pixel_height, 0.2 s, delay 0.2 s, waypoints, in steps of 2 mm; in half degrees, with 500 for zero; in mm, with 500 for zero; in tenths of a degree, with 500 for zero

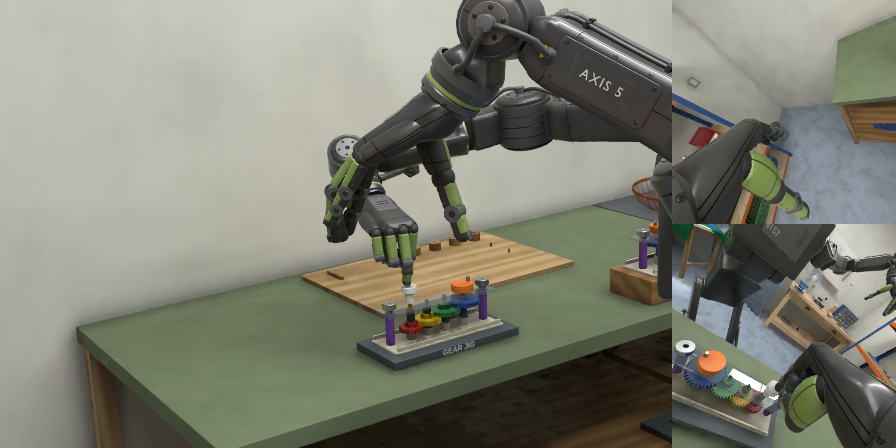R 75 546 1649, 9 97 -21, 44 -23 -87, 0, tips 21 44 80, 18 45 124, 6 43 75, -10 40 67, -22 39 60. L 47 294 1043, 0 100 0, 94 0 -34, 96, tips 15 12 123, 21 -106 124, 4 -106 125, -13 -107 122, -28 -104 102. Base. Camera 1517, -2 26 96, 100 6 0

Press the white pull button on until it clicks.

R408276486502500501500t500501500i499504501m500500500r500500500l500500500 L403227612500500500500 B500500500
